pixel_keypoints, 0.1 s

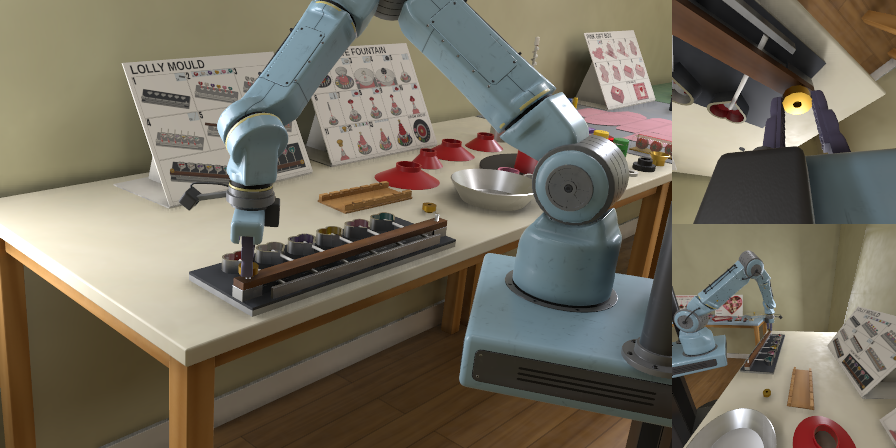R -131 53 1163, -7 94 34, 4 34 -94, 27. Base. Camera 1303, 7 -94 -34

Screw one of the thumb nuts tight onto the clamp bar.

R415437500414544498411560502 B500500500
